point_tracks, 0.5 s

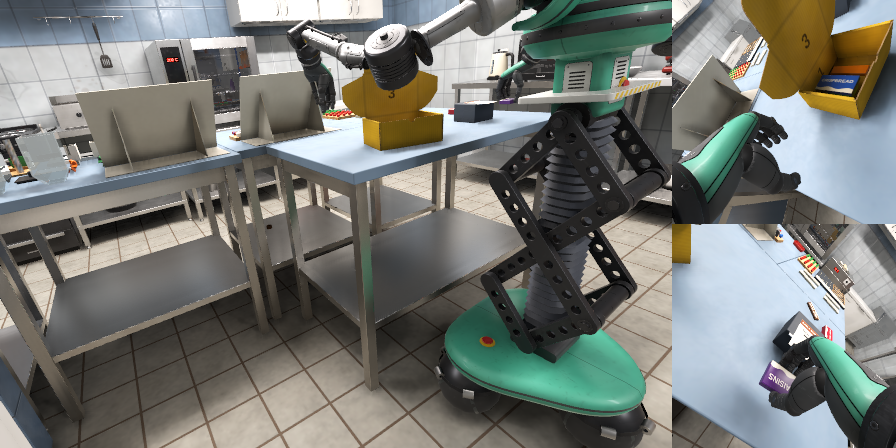R 651 -473 1326, 11 90 42, -62 -27 73, 37, tips 16 18 124, 21 71 125, 4 71 125, -13 70 122, -28 67 109. L -27 -362 1081, 10 91 41, -28 42 -87, 56, tips 15 -11 125, 21 -82 125, 4 -82 125, -13 -83 122, -28 -85 109. Base. Camera 1117, -9 -91 -40
0: (510.4, 63.4, 1.276)
1: (514.7, 98.1, 1.305)
2: (499.8, 98.0, 1.347)
3: (0.016, 0.018, 0.124)
4: (0.021, 0.071, 0.125)
5: (0.004, 0.071, 0.125)
6: (-0.013, 0.070, 0.122)
7: (-0.028, 0.067, 0.109)
10: (322.0, 63.1, 1.032)
11: (322.5, 107.3, 1.048)
12: (329.9, 104.2, 1.114)
13: (0.015, -0.011, 0.125)
14: (0.021, -0.082, 0.125)
15: (0.004, -0.082, 0.125)
16: (-0.013, -0.083, 0.122)
17: (-0.028, -0.085, 0.109)
base: (0.000, 0.000, 0.000)

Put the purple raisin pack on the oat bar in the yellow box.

0: (487.9, 59.0, 1.209)
1: (491.7, 95.4, 1.249)
2: (479.0, 96.0, 1.270)
3: (0.015, 0.031, 0.122)
4: (0.021, 0.064, 0.123)
5: (0.004, 0.068, 0.124)
6: (-0.013, 0.068, 0.121)
7: (-0.027, 0.067, 0.109)
10: (321.9, 63.1, 1.032)
11: (322.5, 107.3, 1.048)
12: (329.8, 104.2, 1.114)
15: (0.004, -0.083, 0.125)
